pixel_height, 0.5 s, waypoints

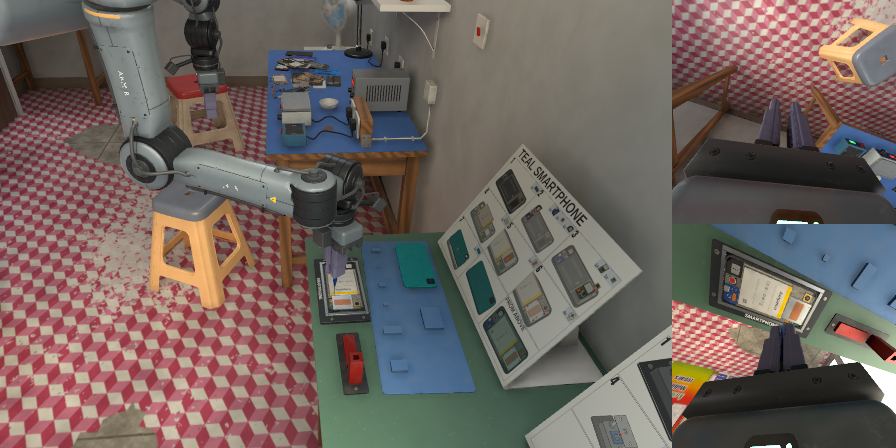R 17 631 737, 0 100 0, 62 0 -79, 7. L -325 530 1260, 0 100 -1, -31 1 95, 15. Base. Camera 721, 2 58 82, 100 -3 0

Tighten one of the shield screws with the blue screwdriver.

R334269088500500500493 L211111191 B500500500
